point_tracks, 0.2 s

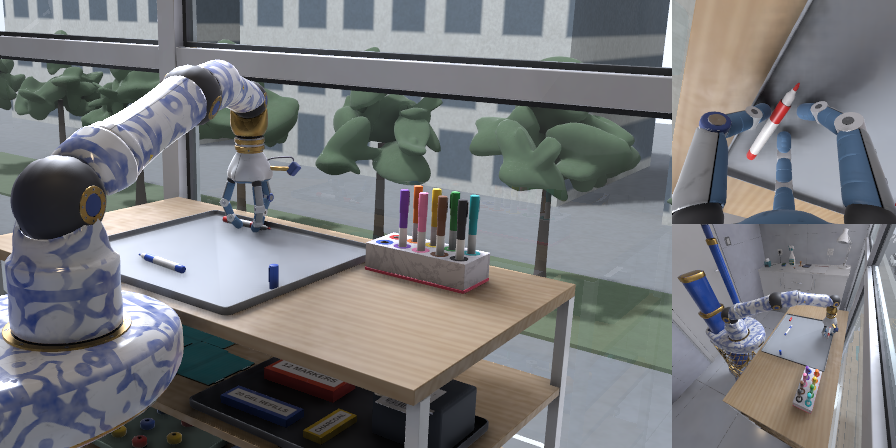R -175 -4 1659, -1 96 28, -58 22 -79, 34, tips 0 -25 146, 22 13 146, -21 13 146. Base. Camera 1222, 2 -97 -25
0: (249.0, 163.9, 1.626)
1: (258.6, 218.3, 1.681)
2: (241.3, 224.0, 1.638)
3: (0.000, -0.025, 0.146)
4: (0.022, 0.013, 0.146)
5: (-0.021, 0.013, 0.146)
base: (0.000, 0.000, 0.000)

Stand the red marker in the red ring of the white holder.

0: (248.9, 166.1, 1.627)
1: (258.5, 220.4, 1.682)
2: (241.3, 226.1, 1.640)
5: (-0.022, 0.013, 0.146)
